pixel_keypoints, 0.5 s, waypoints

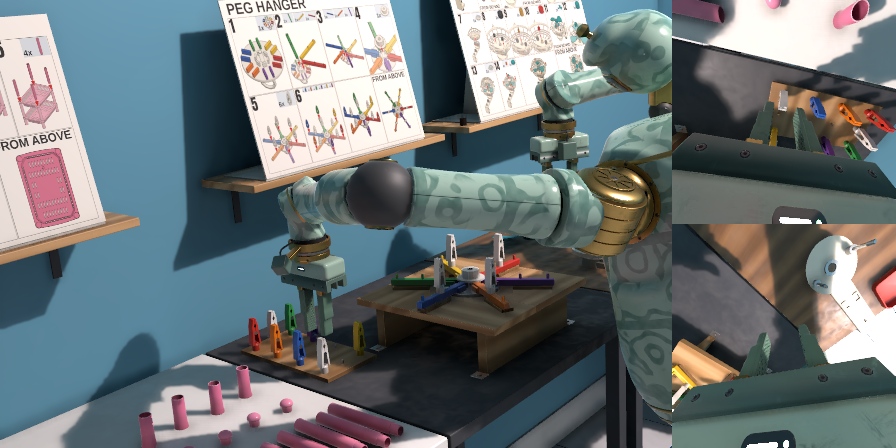R 468 -65 1817, 9 96 26, 97 -14 21, 40. L -30 170 1458, 9 96 25, -71 -11 70, 28. Base. Camera 610, -9 -97 -24

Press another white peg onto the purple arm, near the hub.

R720367500 L480598513477693512496702512 B500500500
